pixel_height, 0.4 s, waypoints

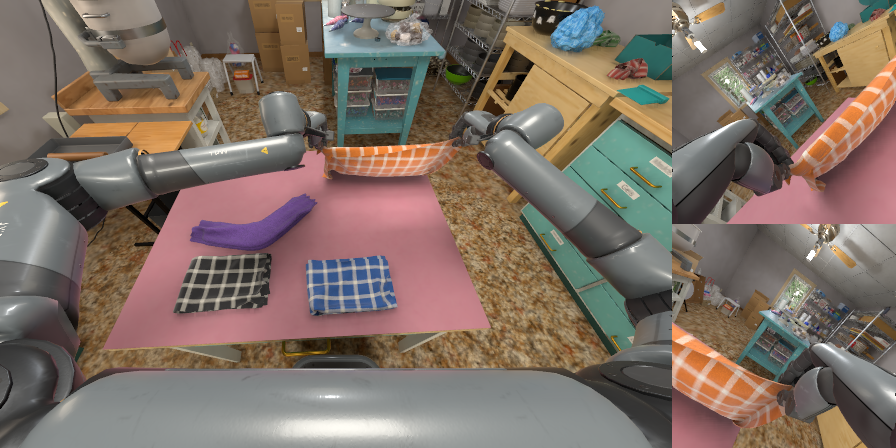R 343 387 563, -7 93 35, -2 -35 94, 0, tips 16 47 120, 24 56 124, 6 56 124, -13 50 121. L -44 387 546, 10 97 22, -22 23 -95, 0, tips 16 -50 120, 24 -58 125, 6 -51 123, -13 -50 121. Base. Head 0 54. Camera 694, 0 81 58, 100 0 0

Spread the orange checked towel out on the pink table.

R454158280498499500500t505523487i498481491m500491496r500500500 L320162281496500501500t505479488i498520490m500506497r500500500 B500500500 E500499
